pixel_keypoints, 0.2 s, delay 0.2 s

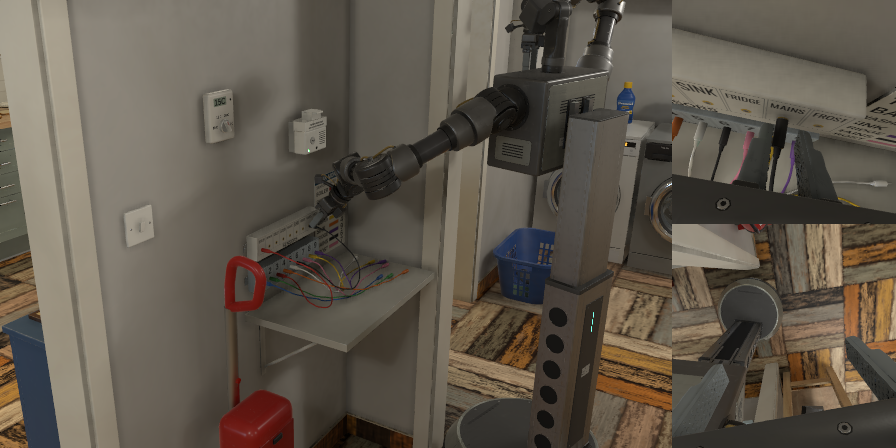R 659 -528 2389, 0 94 34, 45 -30 84, 110. L -63 -5 2254, -55 61 57, 52 -28 80, 22. Base. Camera 966, 0 -94 -34

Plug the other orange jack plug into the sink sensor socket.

R694214500 L518458497506488503495494503 B500500500
